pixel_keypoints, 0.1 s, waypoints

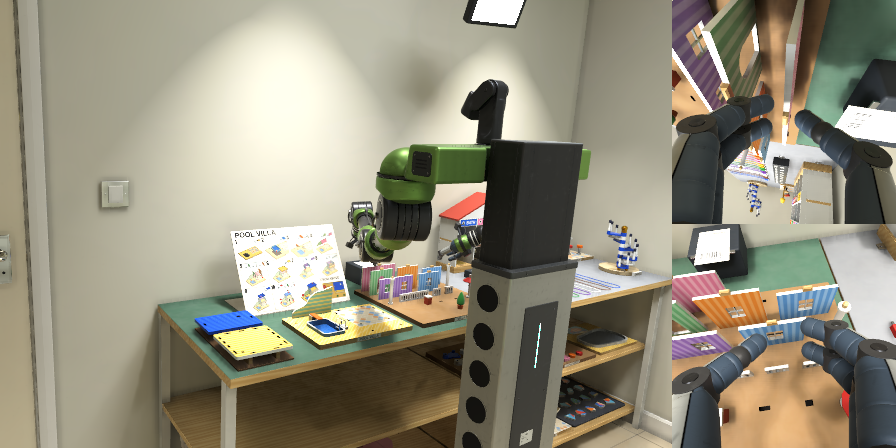R 418 124 2152, -40 44 80, 88 -6 48, 29, tips 0 -24 146, 12 22 147, -12 22 147. L 148 142 2192, 40 86 32, -51 -8 86, 18, tips 0 18 145, 12 -17 146, -12 -17 146. Base. Camera 680, 5 -98 -19

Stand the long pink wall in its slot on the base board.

R626527500602548499614546501t500500500i500500500m500500500 L524521502534560500538562504t500500500i500500500m500500500 B500499500
